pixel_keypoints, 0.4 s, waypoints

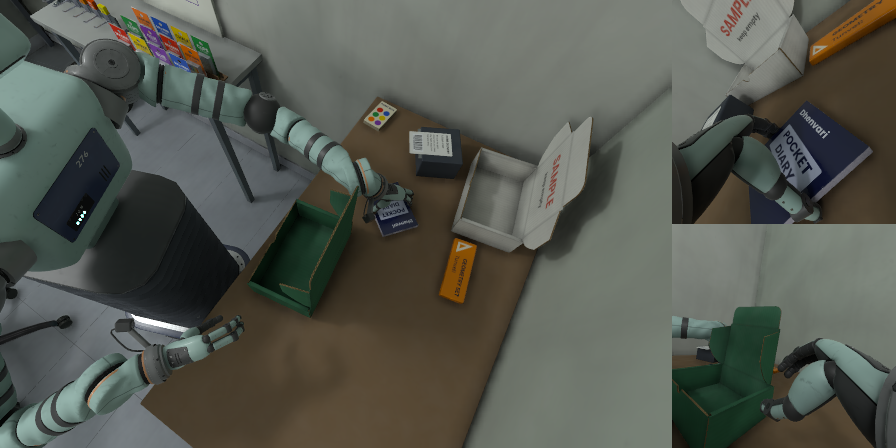R -208 185 633, 49 -33 81, 84 -7 -54, 41, tips 13 13 104, 18 66 105, 4 66 106. L 147 -42 891, 1 42 91, -95 28 -13, 81, tips 13 14 101, 17 -94 102, 3 -93 102. Base. Camera 1574, 1 -43 -90

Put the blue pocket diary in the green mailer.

R336705500380641502403645497t500500500i501500501m500500500 L538404454515449463553443455t500477504i500520505m500508502 B500500500
